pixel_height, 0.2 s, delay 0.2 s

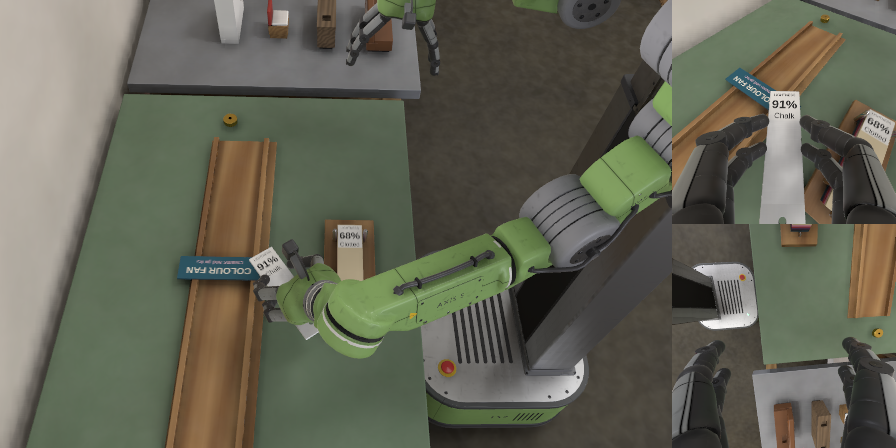R 119 719 821, -9 99 -9, -100 -9 4, 126, tips 18 -74 147, 18 74 147, -18 74 147, -18 -74 147. L -59 846 440, -40 72 56, 82 1 58, 33, tips 18 25 147, 18 -25 146, -18 -27 147, -18 28 147. Base. Camera 931, 2 84 55, 100 -3 0

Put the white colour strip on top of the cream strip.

R392056212500500500500r500500500 L307265083501536499501t500500500i500500500m500514496r500485496 B500500500
